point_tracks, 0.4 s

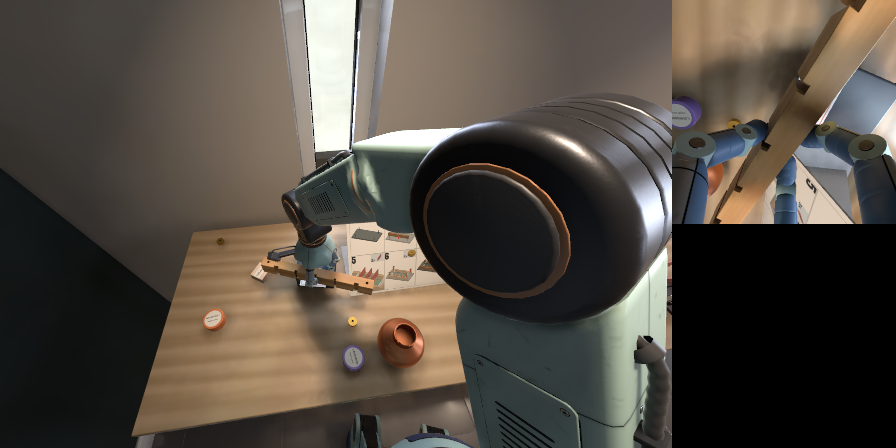R -48 123 642, 1 64 77, 23 -75 62, 26, tips 0 -24 147, 16 12 145, -16 12 145. Base. Head 8 50. Camera 746, 0 -64 -76
0: (312.8, 244.3, 0.550)
1: (313.8, 278.7, 0.628)
2: (318.7, 263.2, 0.656)
3: (0.000, -0.024, 0.147)
4: (0.016, 0.012, 0.145)
5: (-0.016, 0.012, 0.145)
base: (0.000, 0.000, 0.000)
head: (0.141, 0.871)

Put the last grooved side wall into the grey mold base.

0: (313.0, 244.0, 0.549)
1: (314.7, 275.8, 0.632)
2: (318.1, 265.3, 0.652)
3: (0.000, -0.015, 0.144)
4: (0.014, 0.008, 0.143)
5: (-0.014, 0.006, 0.143)
base: (0.005, -0.066, -0.001)
